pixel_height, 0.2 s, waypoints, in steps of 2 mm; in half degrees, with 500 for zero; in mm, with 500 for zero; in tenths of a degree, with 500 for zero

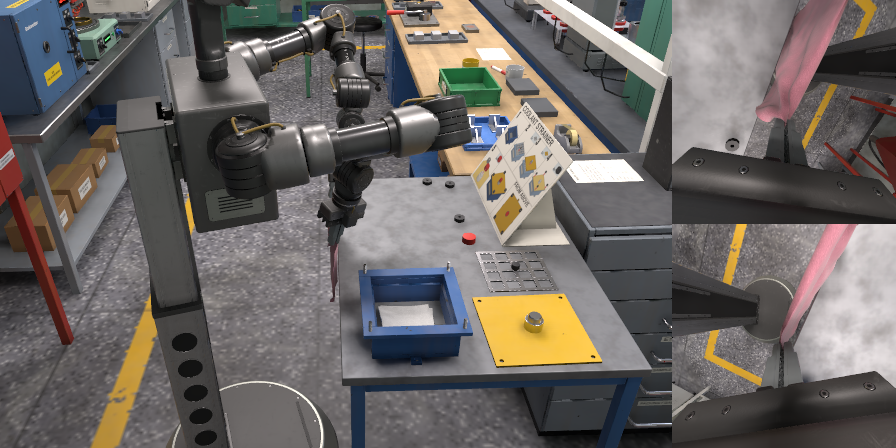R -26 837 1237, -24 96 12, 80 13 59, 3. L -28 819 1438, -24 96 -13, -95 -26 -17, 3. Base. Camera 1814, -1 54 84, 100 3 0

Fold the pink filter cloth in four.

R348249472496510494497 L347203479504490494497 B500500500
